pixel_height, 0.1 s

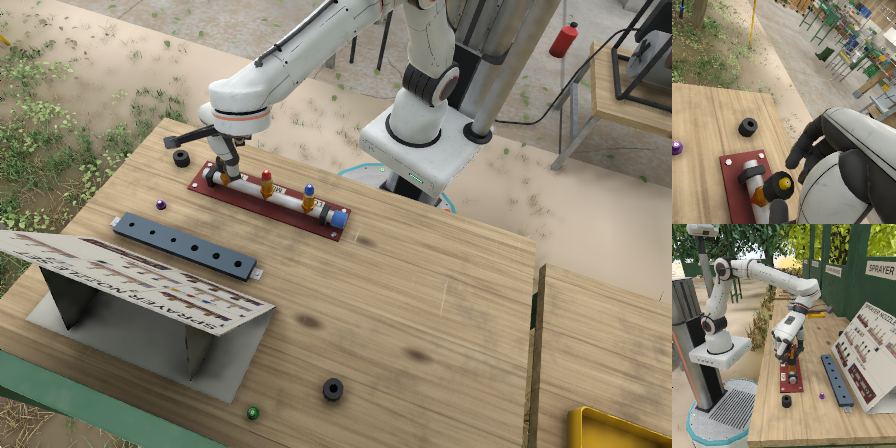R -181 671 593, 0 100 0, -42 0 91, 27, tips 23 33 155, 24 100 156, 9 62 105, -14 57 94, -31 56 83. Camera 767, 8 83 55, 100 -9 0

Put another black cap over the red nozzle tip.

R221151120499480500501t500500500i500501500m500500500r500501500l501499501
